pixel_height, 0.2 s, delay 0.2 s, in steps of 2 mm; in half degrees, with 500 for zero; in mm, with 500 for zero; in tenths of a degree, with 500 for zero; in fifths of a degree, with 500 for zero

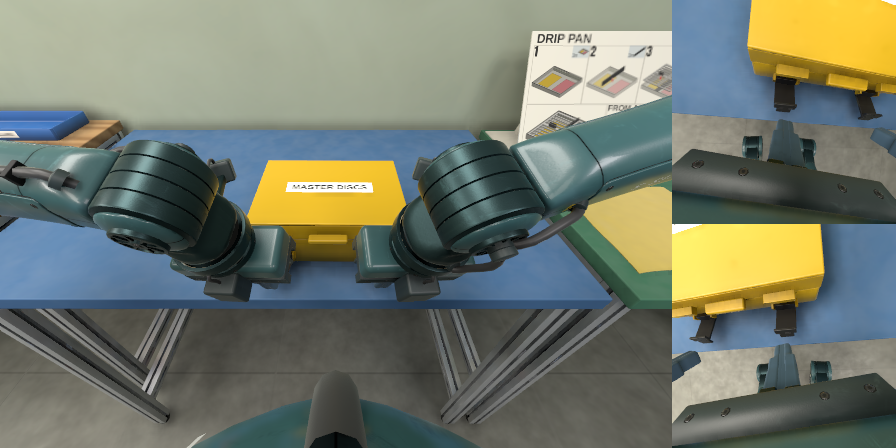R 62 304 228, -15 92 37, 99 12 12, 0. L -90 306 228, 15 92 36, 99 -11 -12, 0. Base. Head 0 42. Camera 1183, 0 67 74, 100 0 0

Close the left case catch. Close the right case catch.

R379291421500500500500 L274289422500500499501 B500500500 E500500
